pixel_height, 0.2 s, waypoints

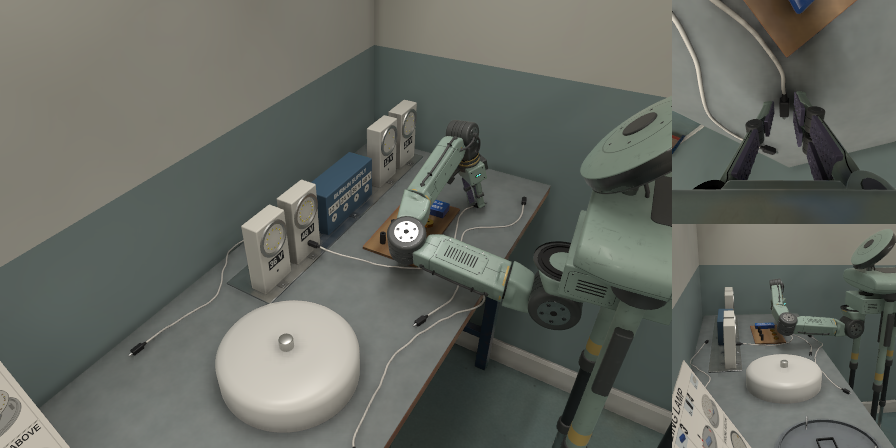R 387 943 1367, 29 95 10, -33 0 94, 25. Base. Camera 976, -2 60 80, 100 4 0

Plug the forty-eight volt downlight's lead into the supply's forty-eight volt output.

R476200023500500500501
